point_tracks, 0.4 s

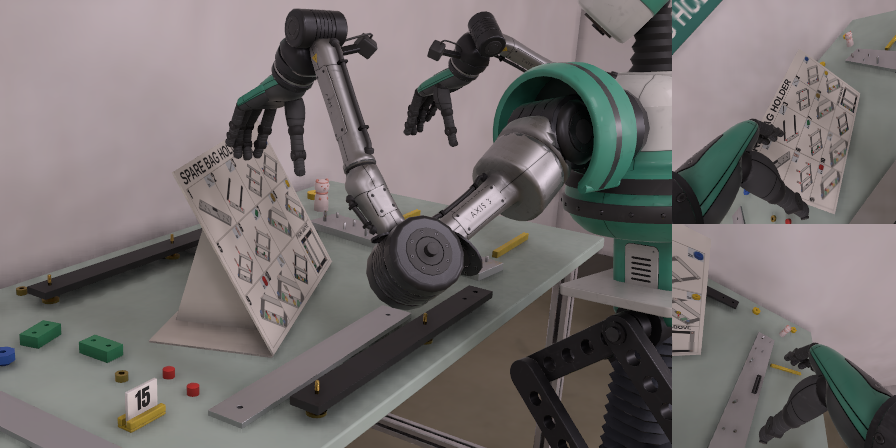R 179 -168 1664, -4 95 30, -61 -26 75, 96, tips 15 -12 123, 21 106 124, 4 106 125, -13 107 122, -28 104 102. L -87 -94 1278, -5 95 30, 61 26 -75, 96, tips 15 12 123, 21 -106 124, 4 -106 125, -13 -107 122, -28 -104 102. Base. Camera 569, 4 -95 -30
0: (434.5, 69.4, 1.629)
1: (451.8, 139.2, 1.621)
2: (409.1, 128.1, 1.708)
3: (0.015, -0.012, 0.123)
4: (0.021, 0.106, 0.124)
5: (0.004, 0.106, 0.125)
6: (-0.013, 0.107, 0.122)
7: (-0.028, 0.104, 0.102)
10: (277.4, 74.7, 1.242)
11: (298.4, 166.7, 1.235)
12: (253.4, 149.9, 1.321)
13: (0.015, 0.012, 0.123)
14: (0.021, -0.106, 0.124)
15: (0.004, -0.106, 0.125)
16: (-0.013, -0.107, 0.122)
17: (-0.028, -0.104, 0.102)
base: (0.000, 0.000, 0.000)

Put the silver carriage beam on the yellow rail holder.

0: (434.6, 69.3, 1.629)
1: (451.8, 139.2, 1.621)
2: (409.2, 128.0, 1.708)
10: (278.5, 73.3, 1.255)
11: (299.9, 164.3, 1.248)
12: (256.4, 147.5, 1.336)
